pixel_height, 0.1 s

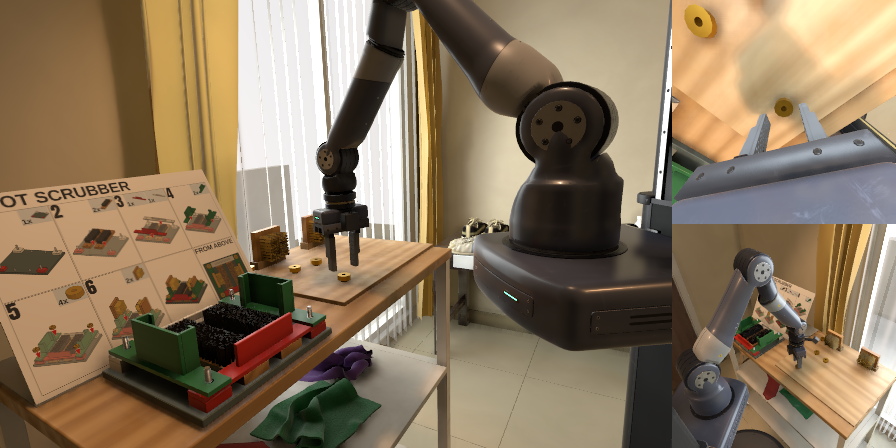R 1 263 862, 0 100 0, 86 0 52, 44. Base. Camera 314, -1 20 98, 100 6 0

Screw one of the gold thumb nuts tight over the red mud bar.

R343271030500500499500 B500500500
